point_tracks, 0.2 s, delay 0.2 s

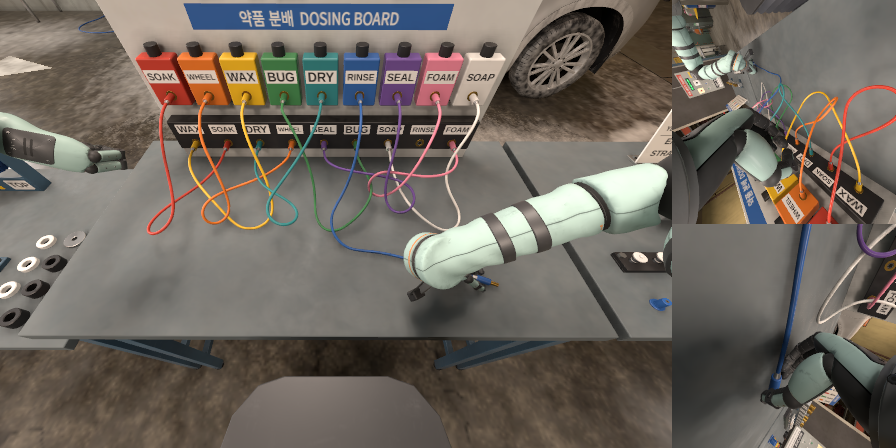R 290 107 515, 74 60 30, 18 -61 77, 24, tips 13 11 105, 16 47 92, 4 49 105. L -348 -109 390, -1 -31 95, -95 -31 -11, 0, tips 14 -31 91, 15 -47 91, 5 -37 62. Base. Head 0 45. Camera 1328, 0 -59 -81
0: (439.8, 241.1, 0.479)
1: (478.4, 283.4, 0.498)
2: (472.9, 266.8, 0.532)
3: (0.013, 0.011, 0.105)
4: (0.016, 0.047, 0.092)
5: (0.004, 0.049, 0.105)
10: (21.0, 157.4, 0.276)
11: (105.4, 151.0, 0.389)
12: (118.8, 155.3, 0.391)
13: (0.014, -0.031, 0.091)
14: (0.015, -0.047, 0.091)
15: (0.005, -0.037, 0.062)
base: (0.000, 0.000, 0.000)
head: (0.000, 0.785)

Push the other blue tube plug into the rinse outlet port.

0: (439.8, 242.0, 0.480)
1: (477.3, 281.3, 0.505)
2: (473.6, 270.1, 0.528)
3: (0.013, 0.030, 0.104)
4: (0.015, 0.047, 0.091)
10: (21.2, 157.5, 0.276)
11: (105.5, 151.1, 0.389)
12: (118.8, 155.4, 0.391)
14: (0.015, -0.048, 0.092)
